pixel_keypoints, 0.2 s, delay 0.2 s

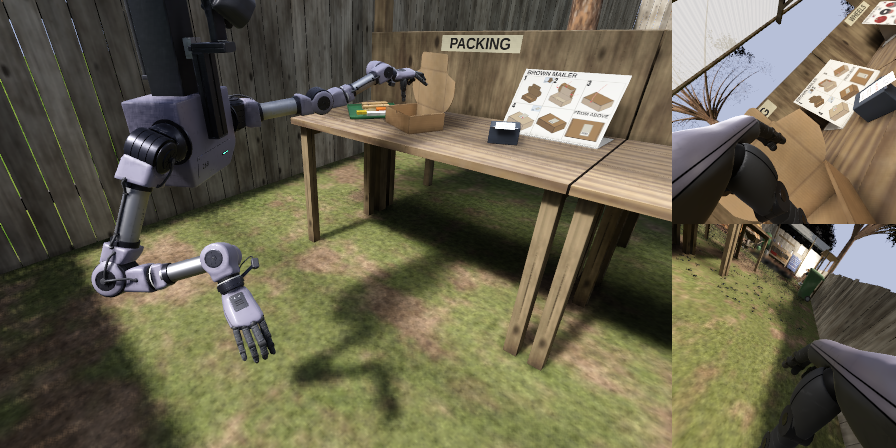R -194 284 918, 10 88 47, 56 34 -75, 96, tips 15 -12 123, 26 105 124, 5 106 125, -16 106 122, -40 102 103. L 358 -609 1687, 49 51 70, -79 60 11, 96, tips 15 12 123, 26 -105 124, 5 -106 125, -11 -40 70, -27 -38 61. Base. Camera 1332, -3 -88 -48

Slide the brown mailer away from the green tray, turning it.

R412612500t500500500 L564280517564321515583299517t500489501i499511501m500511500r500500496l500500499 B500500500
